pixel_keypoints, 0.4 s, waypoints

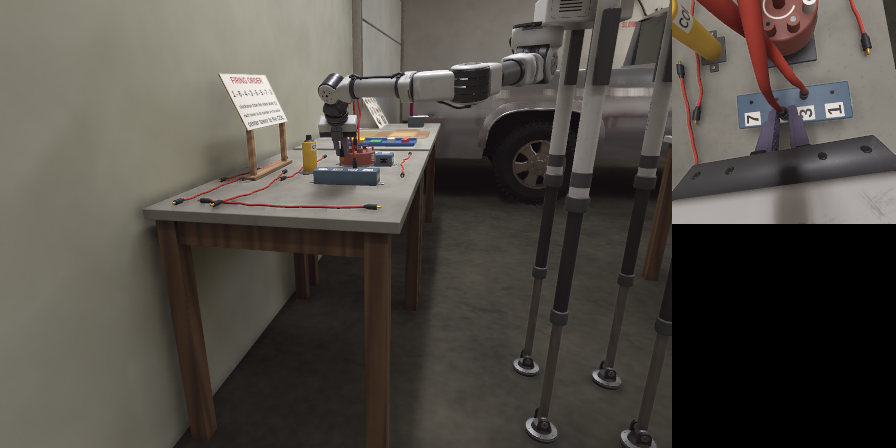R 19 -229 1335, 12 63 77, 98 2 -18, 14. Base. Camera 1102, -3 -95 -31

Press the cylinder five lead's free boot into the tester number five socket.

R495354519500392524506392525 B500500500
